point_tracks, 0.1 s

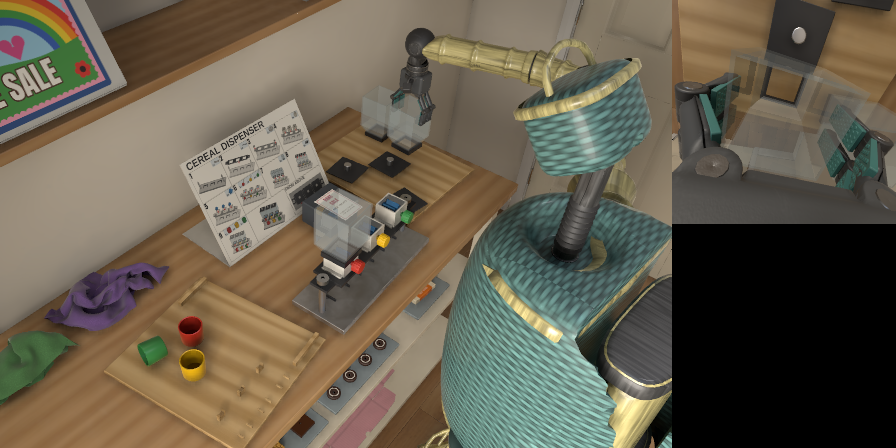R 231 -339 1952, -4 74 67, -73 -48 49, 94. Base. Camera 1229, 3 -74 -67
0: (414.8, 77.7, 1.871)
1: (424.8, 119.9, 1.925)
2: (395.7, 105.4, 1.980)
base: (0.000, 0.000, 0.000)

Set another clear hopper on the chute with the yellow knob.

0: (413.5, 75.7, 1.819)
1: (422.8, 118.5, 1.874)
2: (395.1, 105.2, 1.924)
